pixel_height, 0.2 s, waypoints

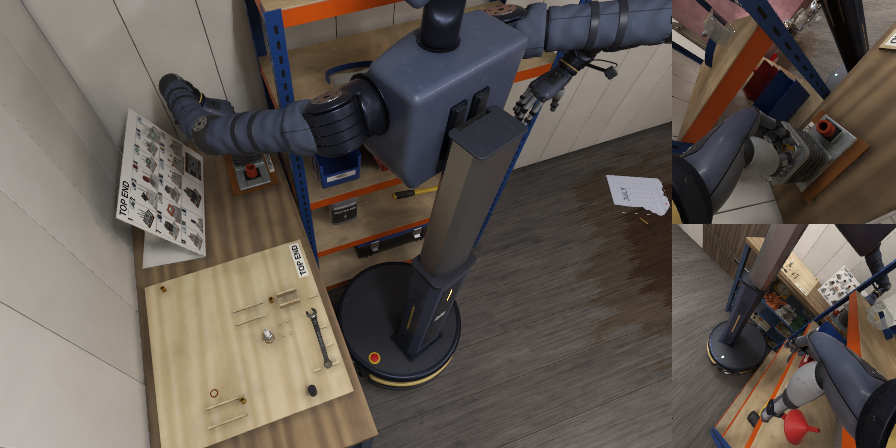R 568 894 966, 0 100 0, -88 0 -48, 96, tips 15 -12 123, 21 106 124, 4 106 125, -13 107 122, -28 104 102. L -374 948 976, -1 100 10, -99 0 -10, 3, tips 16 -36 123, 24 -56 125, 6 -54 125, -10 -42 56, -22 -42 51. Base. Camera 1135, -3 83 55, 100 4 0

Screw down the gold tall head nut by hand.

R538114242500500500500t500500500i500500500m500500500 L228133188499500500497t499486495i498506498m500505497r500499499l501501500 B500500500
